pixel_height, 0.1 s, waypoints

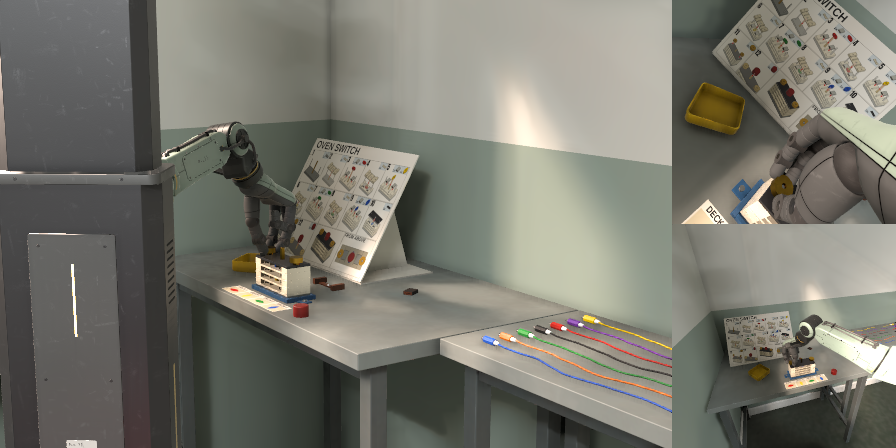R -144 454 2154, 0 100 1, 68 0 74, 15, tips 12 39 147, 31 71 149, 8 76 149, -13 50 70. Base. Camera 545, 0 19 98, 100 0 0

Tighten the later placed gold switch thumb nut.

R267244091500502500485t513531488i497487495m499482492r499501497 B500500500
